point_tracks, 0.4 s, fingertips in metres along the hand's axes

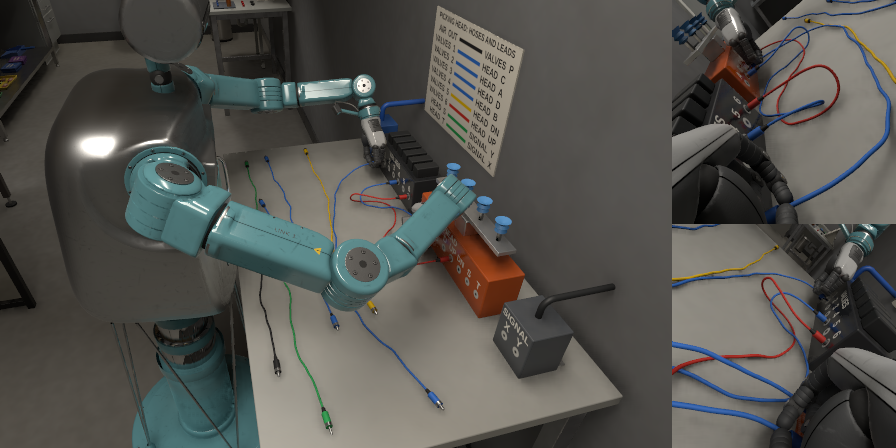R 195 43 1078, 0 80 61, -10 -60 79, 0, tips 17 38 106, 19 53 108, 7 43 67. L 104 -171 1363, -4 81 58, -45 -54 72, 0, tips 17 -38 106, 20 -53 109, 7 -45 63. Base. Camera 716, 0 -80 -60
0: (424.6, 198.8, 1.005)
1: (419.7, 244.2, 1.070)
2: (417.6, 238.8, 1.086)
3 thumb: (0.017, 0.038, 0.106)
4 index: (0.019, 0.053, 0.108)
5 middle: (0.007, 0.043, 0.067)
10: (374.0, 126.8, 1.293)
11: (368.6, 163.4, 1.370)
12: (372.0, 166.4, 1.356)
13 thumb: (0.017, -0.038, 0.106)
14 index: (0.020, -0.053, 0.109)
15 middle: (0.007, -0.045, 0.063)
base: (0.000, 0.000, 0.000)

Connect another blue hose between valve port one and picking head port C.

0: (426.7, 198.5, 1.006)
1: (421.7, 244.0, 1.071)
2: (419.6, 238.5, 1.087)
3 thumb: (0.017, 0.042, 0.105)
4 index: (0.019, 0.049, 0.106)
5 middle: (0.007, 0.044, 0.067)
10: (375.6, 126.7, 1.294)
11: (370.2, 163.2, 1.371)
12: (373.7, 166.2, 1.357)
13 thumb: (0.019, -0.045, 0.103)
14 index: (0.020, -0.046, 0.104)
